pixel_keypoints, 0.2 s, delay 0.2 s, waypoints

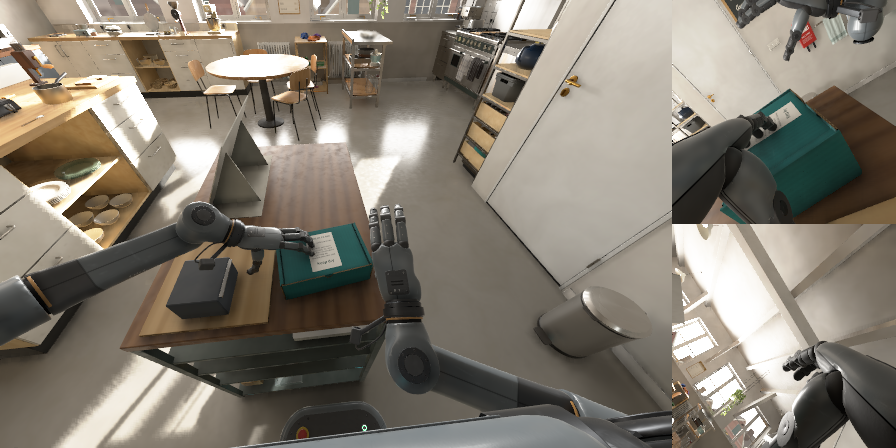R 101 28 466, 16 -48 86, -25 -86 -44, 96, tips 17 -13 122, 29 106 123, 6 107 125, -18 107 121. L -142 104 598, 24 69 69, -94 34 -2, 96, tips 17 37 106, 32 -130 106, 6 -135 104, -21 -132 102. Base. Camera 1414, 0 -69 -72

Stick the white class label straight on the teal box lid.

R550577501551550502543482501t500500500i500500500m500500500r500500500 L426508506425568490466546496t500500500i500501500m500510506r500503504 B500500500
